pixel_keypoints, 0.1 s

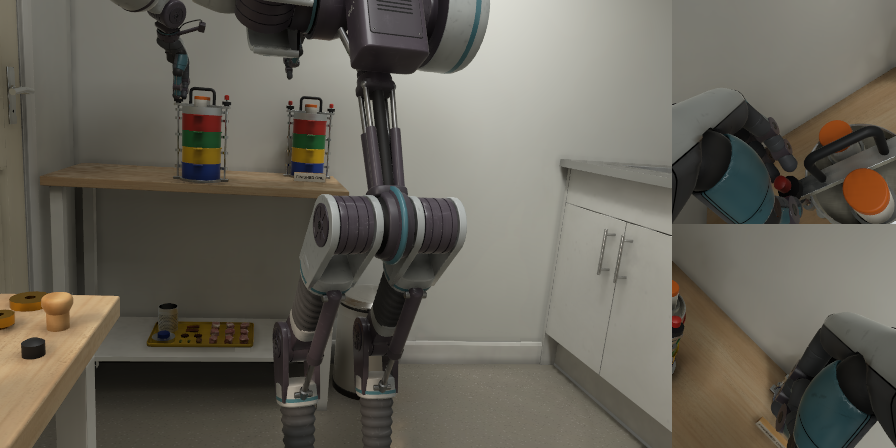R -137 -463 1688, -6 98 19, -41 -20 89, 0, tips 29 53 100, 26 59 153, 8 54 93. L -485 -406 1690, -7 98 20, 14 20 -97, 26, tips 21 -35 153, 34 -81 154, 9 -81 154. Base. Camera 1023, 7 -98 -20

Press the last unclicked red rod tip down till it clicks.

R456214500t500501500i500501500m500500500 L344235498342295501344296496t500500500i500501500m500500500 B500500500
